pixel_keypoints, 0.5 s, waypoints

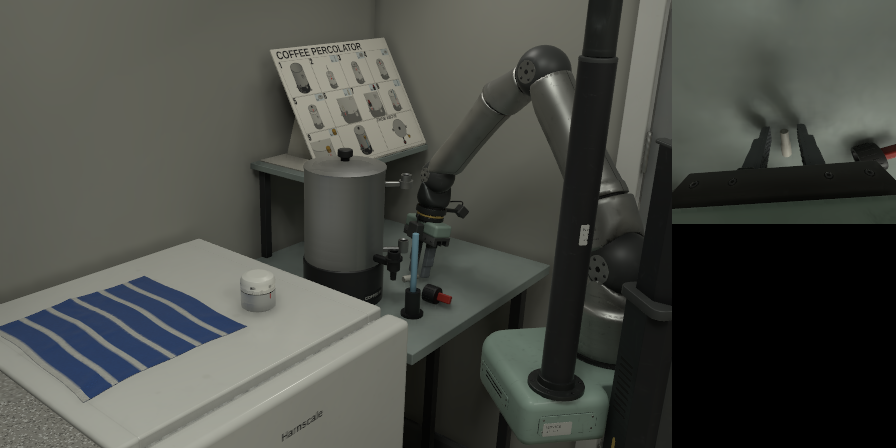R 194 105 1673, -16 96 24, 52 29 -80, 33. Base. Camera 686, 1 -94 -34

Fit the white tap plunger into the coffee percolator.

R591497500579568493584573508 B500500500
